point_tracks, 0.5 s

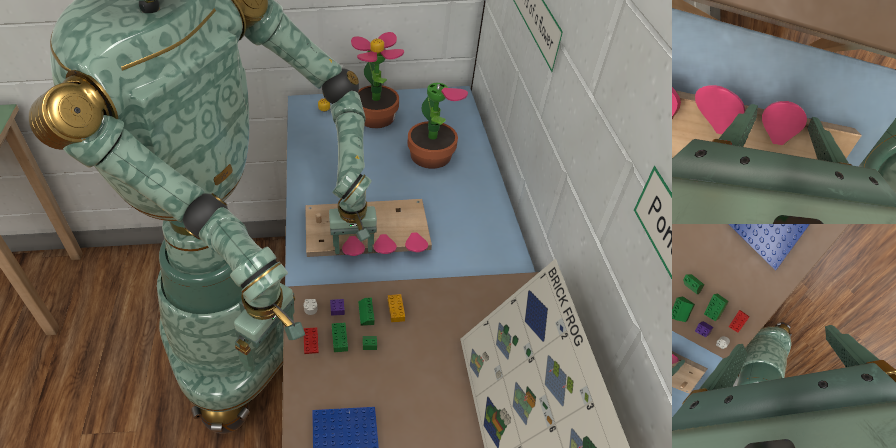R -126 220 1135, -1 67 74, -55 62 -56, 110. L 44 58 1521, 4 69 72, -100 6 0, 72. Base. Camera 1896, -3 -69 -72
0: (262.7, 304.0, 1.046)
1: (288.4, 315.9, 1.171)
2: (246.2, 366.4, 1.098)
10: (351.7, 212.7, 1.435)
11: (334.5, 247.3, 1.521)
12: (370.8, 245.1, 1.521)
base: (0.000, 0.000, 0.000)

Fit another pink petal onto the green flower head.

0: (262.8, 304.1, 1.046)
1: (288.5, 315.9, 1.172)
2: (246.3, 366.5, 1.099)
10: (351.4, 213.0, 1.436)
11: (338.9, 247.4, 1.522)
12: (366.1, 245.6, 1.523)
